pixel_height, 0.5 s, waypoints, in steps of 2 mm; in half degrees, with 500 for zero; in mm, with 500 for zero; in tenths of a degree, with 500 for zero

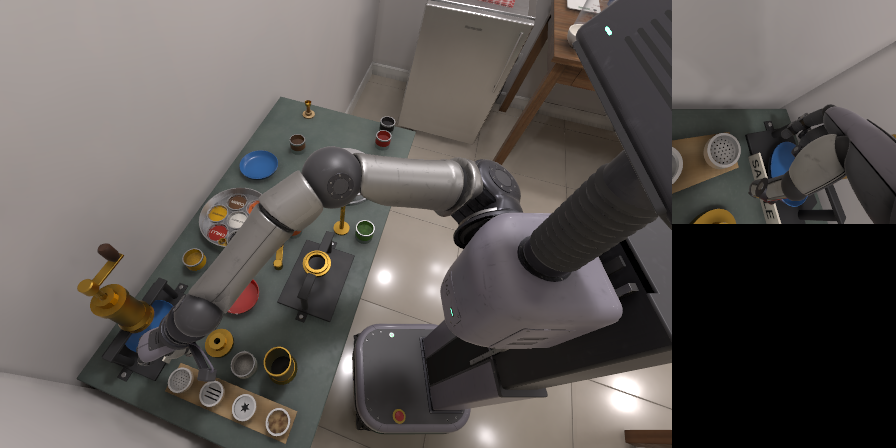R -302 678 120, -7 100 0, -97 -7 -24, 39, tips 12 4 105, 12 74 105, 5 36 62, -8 34 56. Base. Camera 1652, 2 84 54, 100 -3 0

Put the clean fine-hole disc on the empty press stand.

R170377465500477492499t500500500i500500501m500500500r500500500 B500500500
